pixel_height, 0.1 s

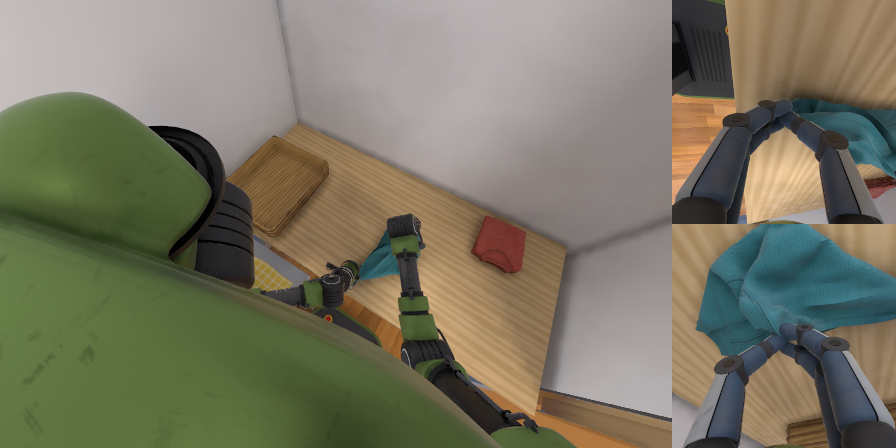R 241 821 348, -4 100 5, -79 0 -62, 0, tips 0 -7 145, 12 4 146, -12 1 147. L 67 873 213, 21 97 11, 47 -20 86, 0, tips 0 2 145, 12 0 146, -12 -5 147. Base. Camera 924, 0 89 45, 100 0 0

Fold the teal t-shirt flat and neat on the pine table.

R397240103500503500500t500523487i500483491m500481489 L352277050500500500500t500478486i500516491m500520490 B500500500
